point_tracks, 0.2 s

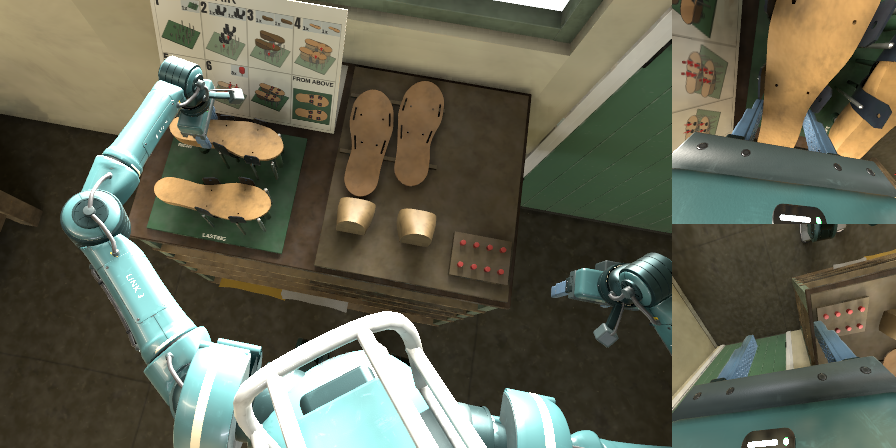R 453 134 911, 1 26 97, -98 -18 6, 80. L -278 -205 1077, -1 27 96, -14 95 -27, 55. Base. Camera 1951, 0 -26 -97
0: (615.6, 286.7, 0.795)
1: (608.0, 300.7, 0.908)
2: (553.0, 290.2, 0.914)
10: (193.3, 101.6, 0.962)
11: (204.2, 145.0, 1.067)
12: (211.4, 114.1, 1.087)
base: (0.000, 0.000, 0.000)

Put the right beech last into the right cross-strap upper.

0: (615.7, 286.9, 0.795)
1: (608.1, 300.9, 0.908)
2: (553.2, 290.4, 0.913)
10: (193.8, 102.6, 0.963)
11: (205.4, 143.7, 1.070)
12: (211.6, 117.0, 1.088)
